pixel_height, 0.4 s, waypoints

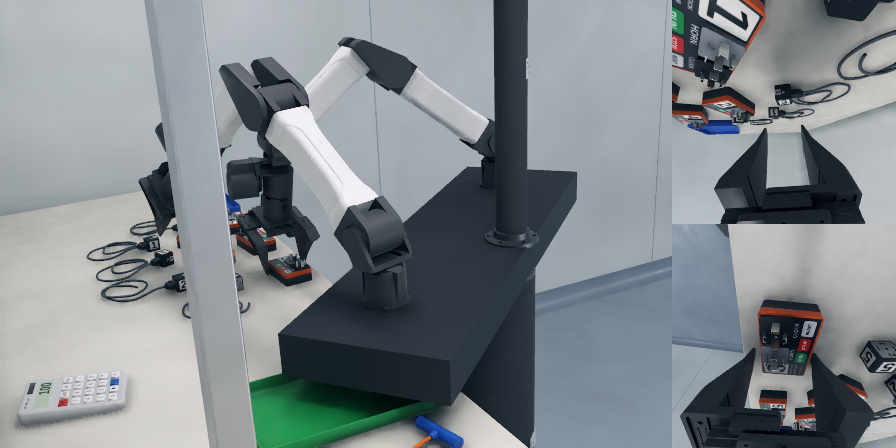R -143 571 1452, -14 95 28, -89 1 -46, 75. L -370 500 1515, -53 64 55, -72 0 -69, 45. Camera 588, -2 32 95, 100 7 0

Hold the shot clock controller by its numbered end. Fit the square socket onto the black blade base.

R282262022475500489499 L169234073
